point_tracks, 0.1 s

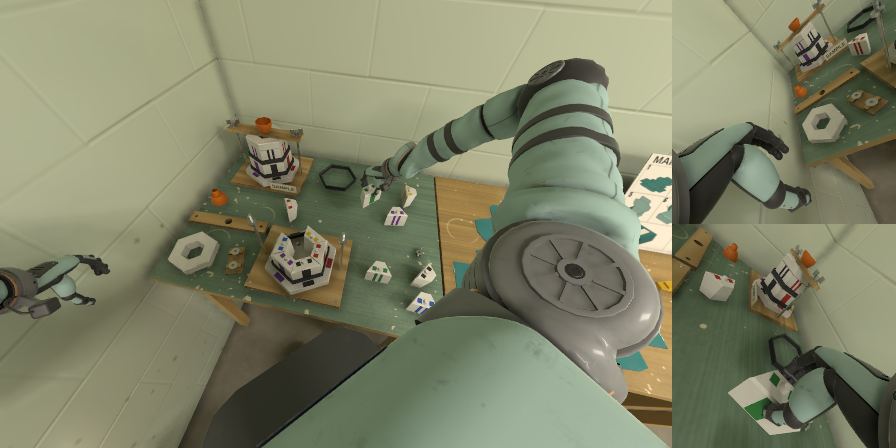R 115 -115 757, -3 60 80, -61 -65 46, 31, tips 13 17 104, 17 60 105, 4 61 105. L -483 122 450, -4 60 80, 22 79 -58, 50, tips 13 -8 105, 17 -71 106, 4 -71 105. Base. Head -33 50. Camera 643, 4 -60 -80
0: (375.2, 159.8, 0.660)
1: (374.1, 193.4, 0.745)
2: (363.9, 184.8, 0.768)
3: (0.013, 0.017, 0.104)
4: (0.017, 0.060, 0.105)
5: (0.004, 0.061, 0.105)
10: (31.9, 255.0, 0.353)
11: (87.2, 301.2, 0.429)
12: (101.2, 268.1, 0.470)
13: (0.013, -0.008, 0.105)
14: (0.017, -0.071, 0.106)
15: (0.004, -0.071, 0.105)
base: (0.000, 0.000, 0.000)
head: (-0.568, 0.869)

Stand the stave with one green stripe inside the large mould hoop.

0: (367.6, 160.0, 0.638)
1: (366.7, 192.5, 0.728)
2: (357.3, 187.9, 0.739)
3: (0.015, 0.042, 0.097)
4: (0.017, 0.044, 0.100)
5: (0.004, 0.051, 0.102)
10: (31.8, 255.0, 0.354)
11: (87.1, 301.4, 0.429)
12: (101.3, 267.9, 0.470)
13: (0.012, -0.007, 0.104)
